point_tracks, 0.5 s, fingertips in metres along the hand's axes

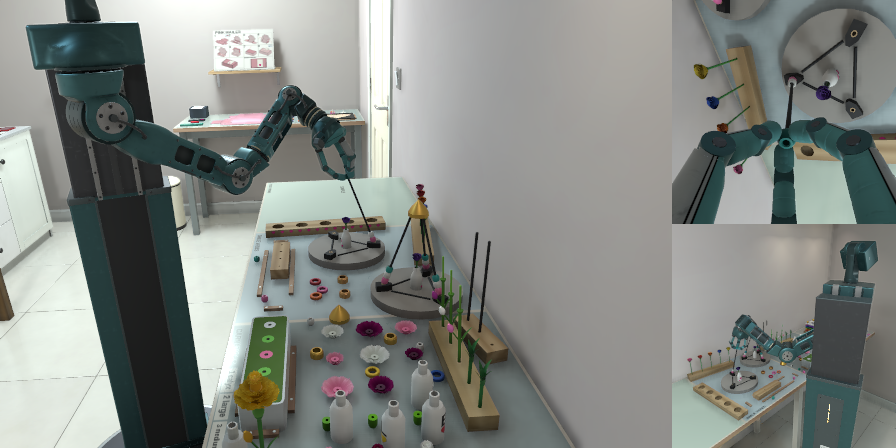R 29 -138 1392, 44 84 31, -65 6 76, 11, tips 0 -12 154, 12 7 152, -13 8 154. Base. Camera 620, -3 -93 -36
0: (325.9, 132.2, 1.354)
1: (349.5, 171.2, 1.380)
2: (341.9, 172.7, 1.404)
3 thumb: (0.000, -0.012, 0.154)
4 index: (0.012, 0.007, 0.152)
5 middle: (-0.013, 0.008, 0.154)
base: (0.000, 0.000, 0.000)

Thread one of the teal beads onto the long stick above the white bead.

0: (338.4, 146.4, 1.353)
1: (354.5, 186.6, 1.398)
2: (349.1, 186.2, 1.412)
3 thumb: (0.000, -0.008, 0.152)
4 index: (0.001, 0.001, 0.145)
5 middle: (-0.002, 0.002, 0.147)
